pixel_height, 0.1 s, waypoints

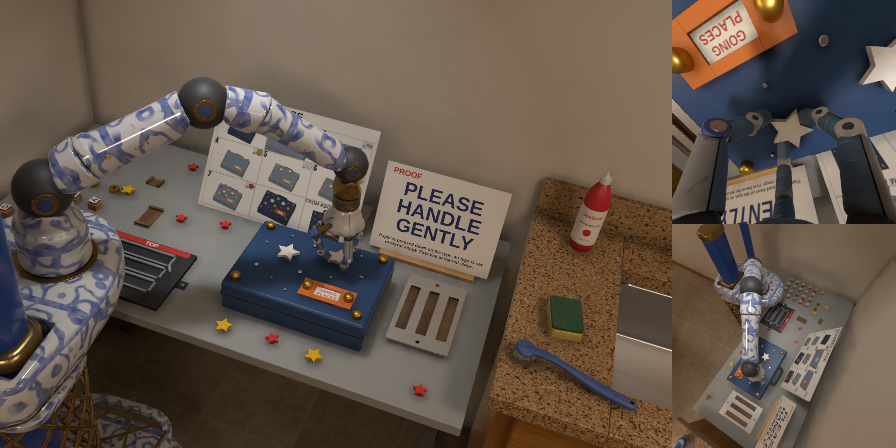R 107 1116 1250, 0 100 -3, -27 3 96, 36, tips 0 -25 147, 23 13 146, -23 13 146. Base. Camera 1215, 6 63 77, 100 -9 0

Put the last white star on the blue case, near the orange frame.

R338257100500500500499t500499500i501500500m499501500 B500500500
